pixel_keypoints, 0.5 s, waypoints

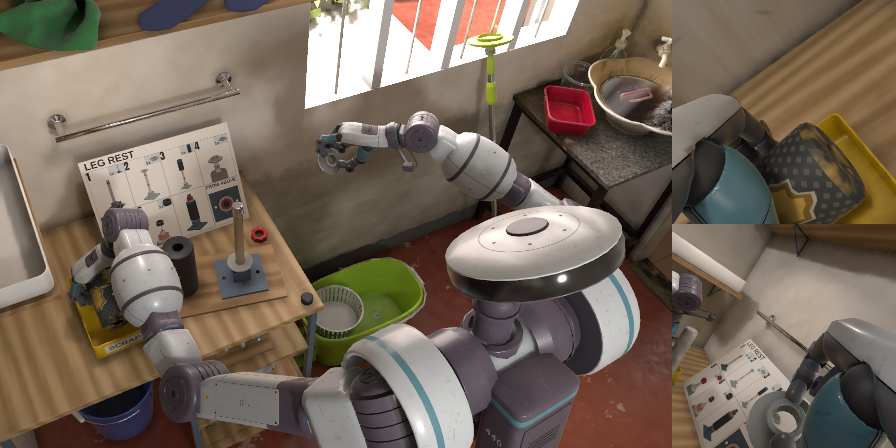R -16 -166 1718, -61 46 65, -78 -49 -39, 18, tips 24 31 134, 26 83 135, 8 56 79. L -601 166 1711, 2 60 80, 89 -38 26, 68, tips 30 -11 153, 29 -99 154, 5 -100 154. Base. Camera 2348, 8 -64 -76

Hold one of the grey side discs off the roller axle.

R522366500496407498489400502t500502499i501495498m500499499 L257572519285600517258616519t499462494i500526495m501513497 B500500500
